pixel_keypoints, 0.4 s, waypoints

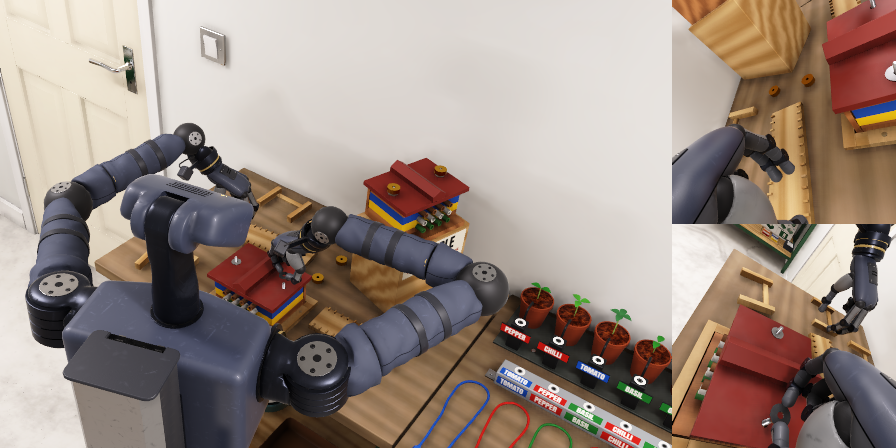R -109 112 1539, -10 81 58, -64 -50 58, 7, tips 18 31 107, 19 61 108, 7 45 64, -10 42 57, -22 41 52. L -247 -18 1742, -7 79 61, -99 -13 5, 40, tips 15 -20 124, 24 -74 125, 6 -75 125, -10 -40 66, -22 -39 59. Base. Camera 1153, 7 -79 -61

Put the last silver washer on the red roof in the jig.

R455512506451584505446575502t500503498i501496498m500500500r500500500l501499500 L397426500385485500412490500t500500500i500501500m500500500r500500500l500500500 B500500500
